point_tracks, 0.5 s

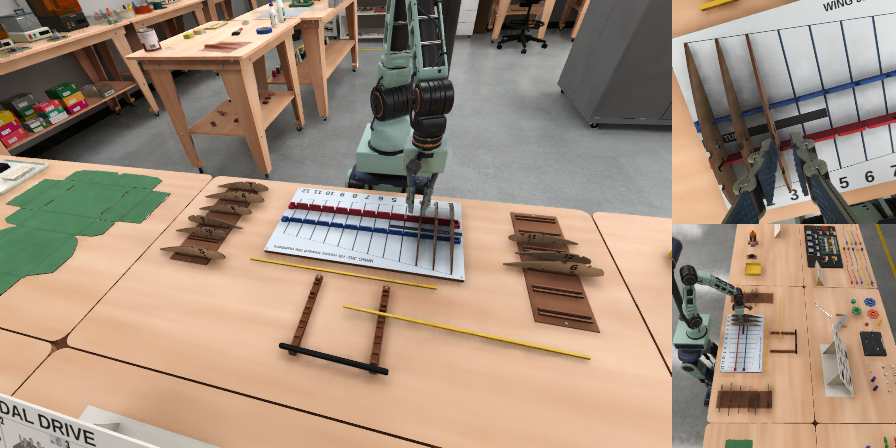R 216 -49 815, 7 73 68, -97 -12 23, 19. Base. Camera 611, -7 -73 -68
0: (422.2, 165.4, 0.734)
1: (424.3, 205.2, 0.811)
2: (409.1, 203.6, 0.819)
base: (0.000, 0.000, 0.000)

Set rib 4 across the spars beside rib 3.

0: (421.7, 165.2, 0.734)
1: (424.0, 205.0, 0.811)
2: (408.8, 203.5, 0.820)
base: (-0.015, -0.046, 0.000)
